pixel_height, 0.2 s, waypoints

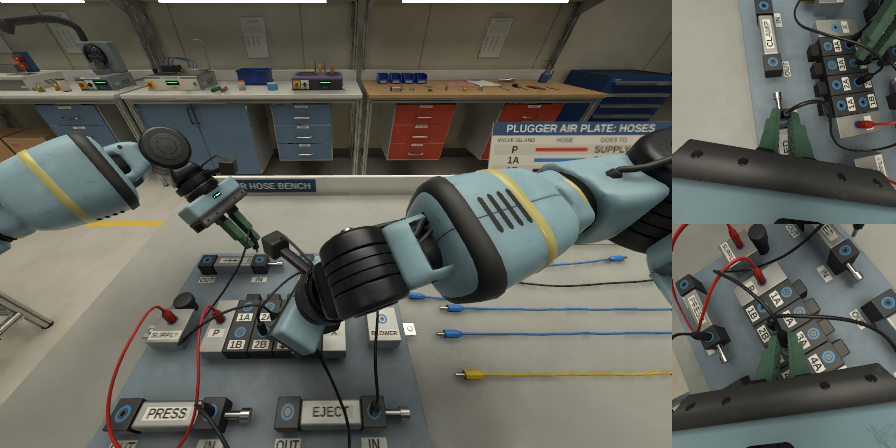R -87 348 171, -54 82 18, 33 1 94, 12. L -179 329 333, 55 81 -19, -34 1 -94, 12. Base. Head -1 41. Camera 428, 0 65 76, 100 0 0

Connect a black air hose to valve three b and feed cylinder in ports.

R281319078500500500488 L249238099500500500488 B500500500
